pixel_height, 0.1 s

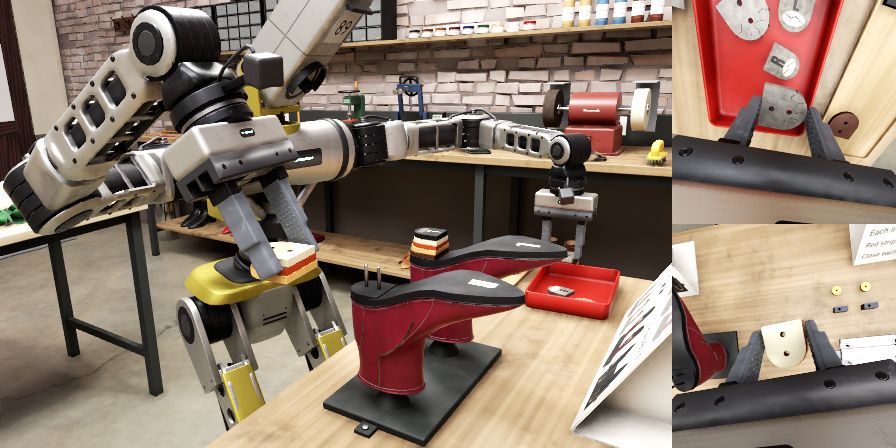R -49 153 467, 44 86 -25, -50 0 -87, 48. L 453 377 1104, 0 100 0, -82 0 57, 51. Base. Camera 462, -1 26 96, 100 4 0

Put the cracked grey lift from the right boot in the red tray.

R285252309500500500487 L567252073500500499487
